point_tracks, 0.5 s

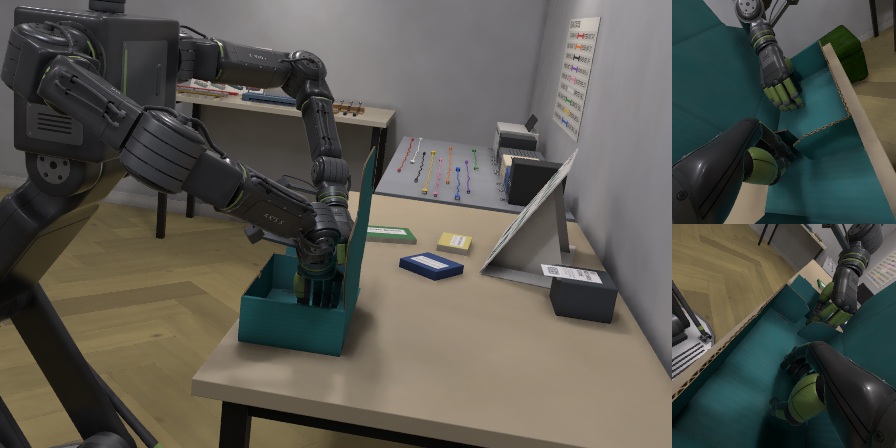R -54 166 1359, -11 96 26, 12 -25 96, 45, tips 16 21 124, 22 82 125, 4 80 125, -12 83 122, -28 85 109. L -16 103 1525, -8 99 13, -26 -14 96, 0, tips 14 -49 121, 22 -50 125, 2 -47 124, -13 -51 122, -28 -53 109. Base. Camera 1293, 11 -96 -26
0: (311.2, 253.0, 1.327)
1: (301.2, 325.3, 1.327)
2: (307.3, 311.7, 1.390)
3: (0.016, 0.021, 0.124)
4: (0.022, 0.082, 0.125)
5: (0.004, 0.080, 0.125)
6: (-0.012, 0.083, 0.122)
7: (-0.028, 0.085, 0.109)
10: (331.9, 214.9, 1.510)
11: (325.7, 274.6, 1.535)
12: (328.2, 276.7, 1.515)
13: (0.014, -0.049, 0.121)
14: (0.022, -0.050, 0.125)
15: (0.002, -0.047, 0.124)
16: (-0.013, -0.051, 0.122)
17: (-0.028, -0.053, 0.109)
base: (0.000, 0.000, 0.000)

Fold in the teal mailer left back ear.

0: (309.4, 259.5, 1.327)
1: (298.6, 333.0, 1.320)
2: (305.6, 317.5, 1.393)
3: (0.015, 0.012, 0.125)
4: (0.021, 0.082, 0.125)
5: (0.004, 0.083, 0.126)
6: (-0.012, 0.083, 0.121)
7: (-0.028, 0.086, 0.109)
10: (321.9, 229.8, 1.420)
11: (325.7, 286.8, 1.472)
12: (327.8, 291.3, 1.454)
13: (0.014, -0.049, 0.120)
14: (0.022, -0.045, 0.124)
15: (0.005, -0.048, 0.124)
16: (-0.013, -0.052, 0.122)
17: (-0.028, -0.054, 0.109)
